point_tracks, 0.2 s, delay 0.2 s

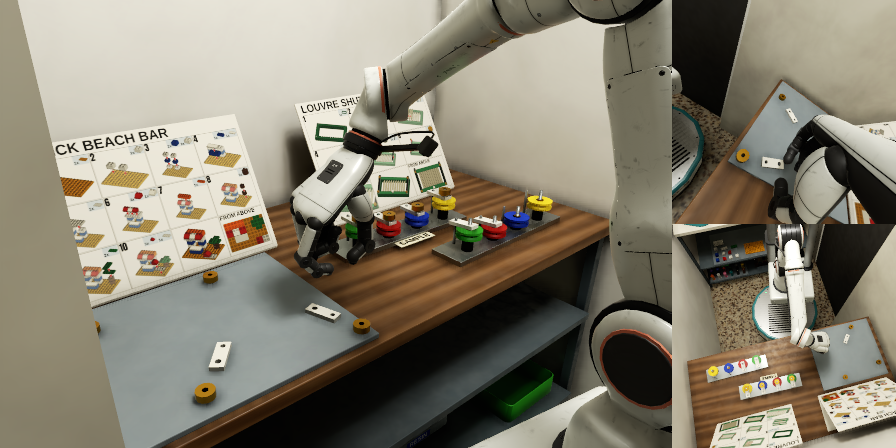R 7 74 865, 11 87 48, -83 34 -44, 14, tips 24 41 155, 25 92 156, 9 62 106, -14 57 94, -30 56 85. Base. Camera 1330, -1 -91 -41
0: (331.0, 203.2, 0.808)
1: (347.6, 263.6, 0.873)
2: (330.7, 271.4, 0.858)
3: (0.024, 0.041, 0.155)
4: (0.025, 0.092, 0.156)
5: (0.009, 0.062, 0.106)
6: (-0.014, 0.057, 0.094)
7: (-0.030, 0.056, 0.085)
base: (0.000, 0.000, 0.000)

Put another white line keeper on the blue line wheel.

0: (318.2, 225.0, 0.801)
1: (332.4, 282.6, 0.871)
2: (318.7, 293.0, 0.849)
3: (0.024, 0.042, 0.154)
5: (0.008, 0.062, 0.105)
6: (-0.014, 0.058, 0.093)
7: (-0.030, 0.055, 0.084)
